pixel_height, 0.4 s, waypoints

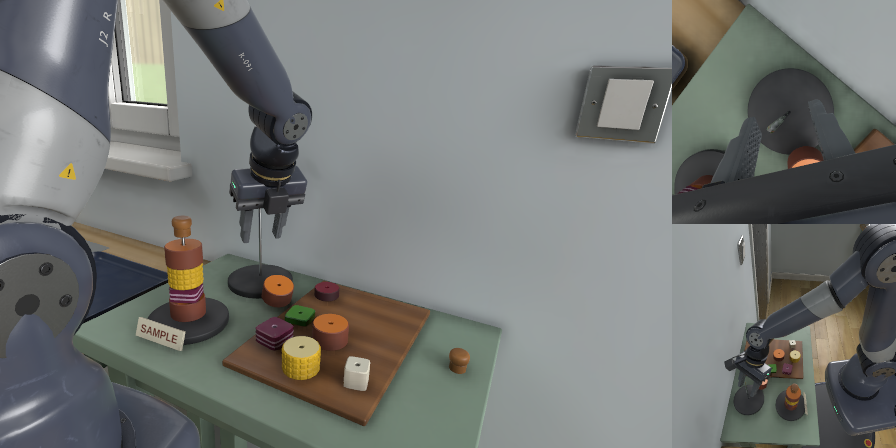R -117 246 667, -19 92 35, 87 -1 49, 47. Camera 347, 2 32 95, 100 -5 0

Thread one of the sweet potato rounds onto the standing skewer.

R266242091508496505523
